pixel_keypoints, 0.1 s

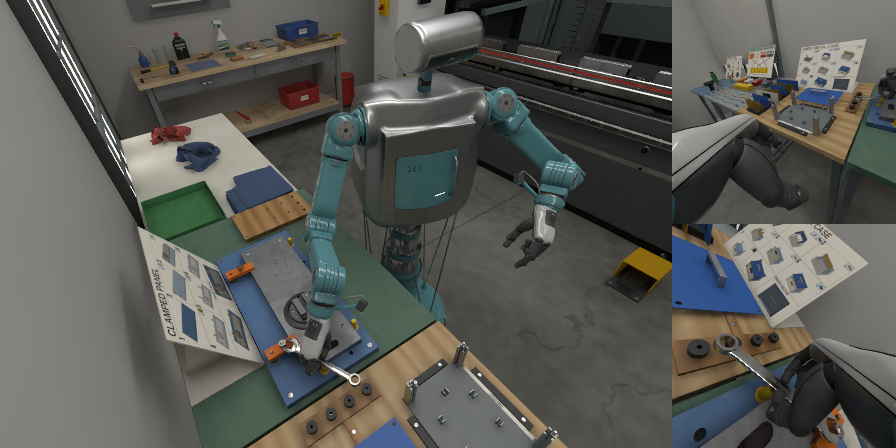R -40 339 832, 8 76 64, -50 59 -63, 5, tips 19 31 107, 19 59 109, 6 44 67. L 458 76 876, -44 68 58, -1 -65 76, 37, tips 15 -11 124, 15 -82 126, 6 -44 74. Base. Camera 828, -7 -76 -65

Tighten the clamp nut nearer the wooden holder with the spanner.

R482665494490701491486710496t499503498i501494497m500500500 L713495500671530503681556497t500500500i501501500m500500500
